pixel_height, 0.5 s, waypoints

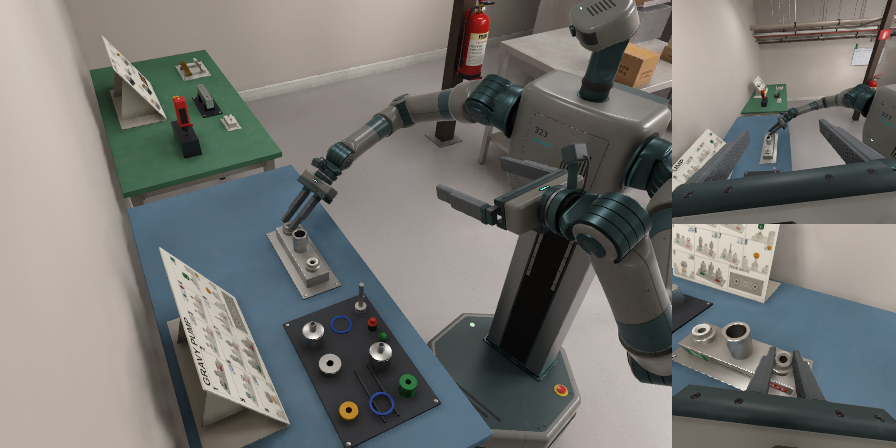R -151 1001 1170, -61 60 -51, -64 0 77, 31. L 237 499 697, -43 31 85, 88 -9 47, 128. Base. Camera 1076, 0 65 76, 100 1 0

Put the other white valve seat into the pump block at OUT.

R289222072500500500490 L475177577500500500500 B500500500
